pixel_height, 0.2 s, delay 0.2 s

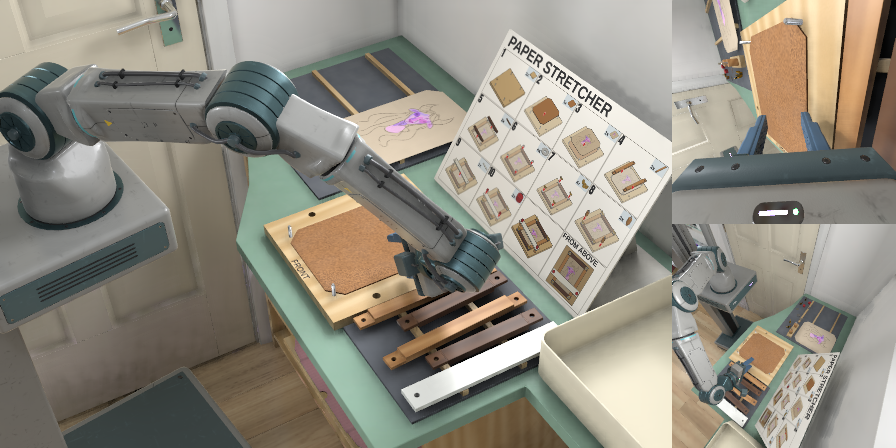R 37 995 1101, -37 57 73, 26 82 -51, 44. Base. Camera 1065, -4 64 76, 100 7 0

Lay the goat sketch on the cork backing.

R399236103500500500500 B500500500
